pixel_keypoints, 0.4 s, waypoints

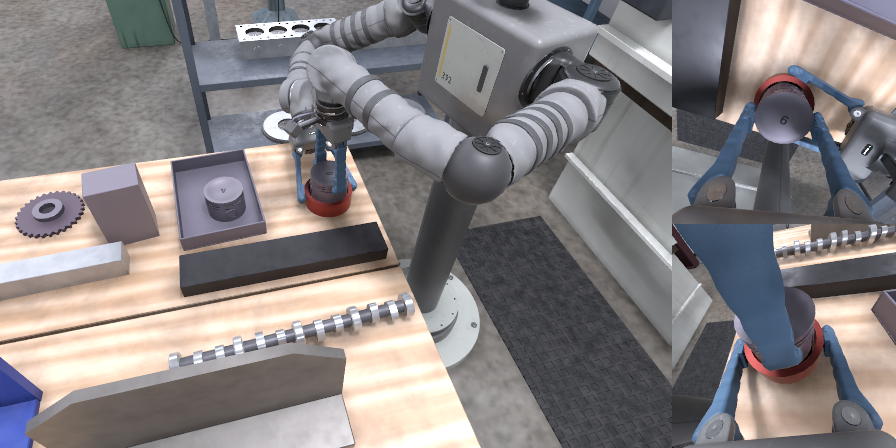R -20 -78 1031, 29 94 -16, -94 24 -26, 113. L -14 -115 983, -3 67 74, -44 -68 59, 84. Camera 741, 4 -67 -74

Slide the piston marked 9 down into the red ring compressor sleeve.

R476381500514441499466458501 L493373522483418517501455524
